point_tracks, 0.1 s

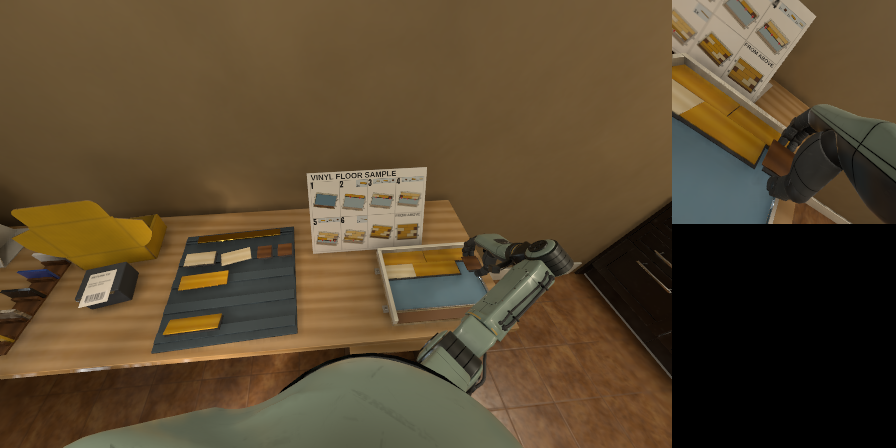R 460 129 842, -1 63 78, -9 -78 62, 52, tips 20 20 148, 30 92 150, 9 92 150, -13 51 67. Base. Head 23 49. Camera 1655, 0 -66 -75
0: (490.6, 241.2, 0.748)
1: (477.6, 271.3, 0.819)
2: (468.2, 252.4, 0.864)
3: (0.020, 0.020, 0.148)
4: (0.030, 0.092, 0.150)
5: (0.009, 0.092, 0.150)
6: (-0.013, 0.051, 0.067)
base: (0.000, 0.000, 0.000)
head: (0.398, 0.848)

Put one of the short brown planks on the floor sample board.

0: (485.9, 247.0, 0.770)
1: (473.0, 273.9, 0.845)
2: (465.9, 259.0, 0.881)
3: (0.021, 0.031, 0.147)
4: (0.031, 0.087, 0.150)
5: (0.008, 0.087, 0.149)
